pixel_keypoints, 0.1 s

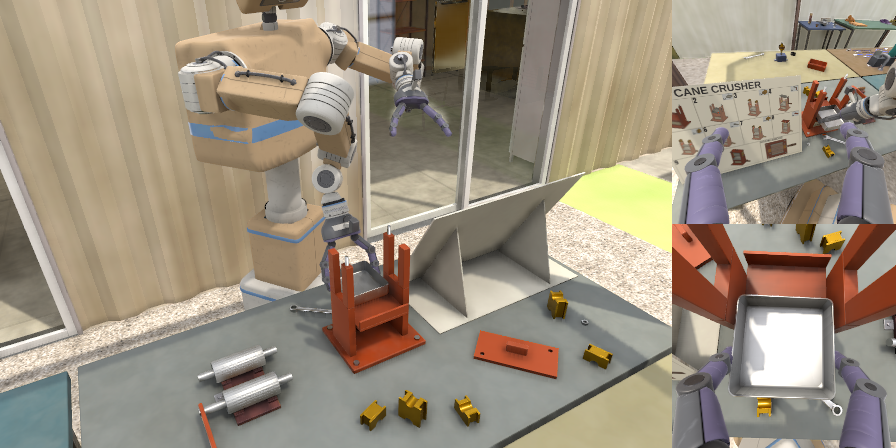R 39 123 1136, 25 97 8, -89 26 -37, 105, tips 0 -62 147, 0 60 147. L 216 -235 1242, 14 85 -51, -98 4 -21, 126, tips 0 75 146, 0 -74 147. Base. Camera 788, -5 -87 -49

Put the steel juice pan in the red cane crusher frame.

R506509488540574486498596490t500525501i500462498 L573311500556361500609361500 B500500500
